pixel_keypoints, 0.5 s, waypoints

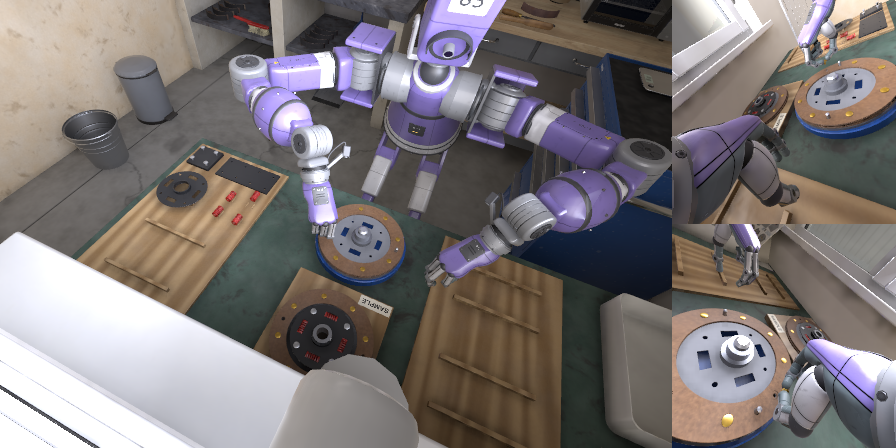R -29 14 817, -8 57 82, 24 81 -54, 0, tips 18 35 106, 19 55 108, 7 44 66, -10 42 59. L 246 117 754, -7 59 80, 93 -25 27, 43, tips 14 -18 124, 23 -75 126, 6 -76 126, -10 -40 66. Base. Camera 730, 7 -59 -80

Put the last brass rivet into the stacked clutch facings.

R491469514487506515490520510t501503498i501498499m500500499r500499499 L625533499617567501593581499t500500500i500499500r500500499 B500500500
